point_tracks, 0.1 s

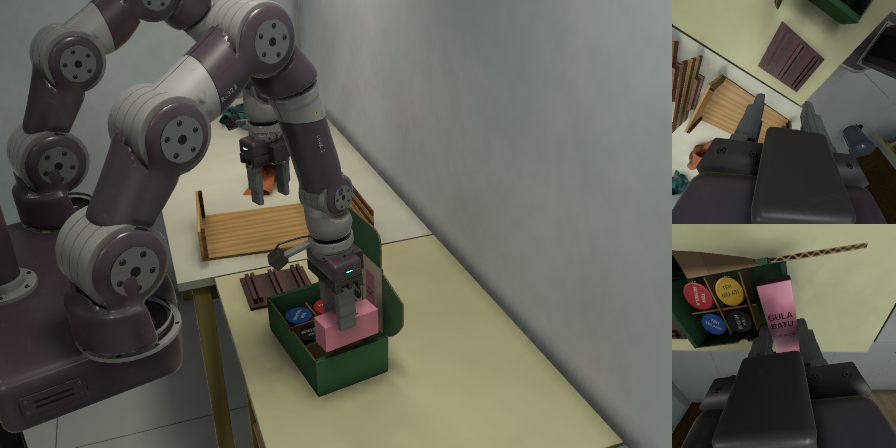R 5 147 1160, 9 87 48, 49 38 -79, 38. L -131 -62 1417, 4 88 47, -74 34 -58, 53. Base. Camera 821, -4 -88 -47
0: (331.3, 250.4, 1.103)
1: (329.6, 305.0, 1.183)
2: (347.0, 321.9, 1.138)
10: (264.6, 135.1, 1.361)
11: (254.8, 197.5, 1.396)
12: (283.9, 186.2, 1.438)
base: (0.000, 0.000, 0.000)

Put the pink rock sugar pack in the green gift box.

0: (323.0, 245.5, 1.126)
1: (322.4, 299.0, 1.206)
2: (337.7, 315.5, 1.161)
10: (264.1, 135.0, 1.361)
11: (254.3, 197.5, 1.396)
12: (283.4, 186.1, 1.438)
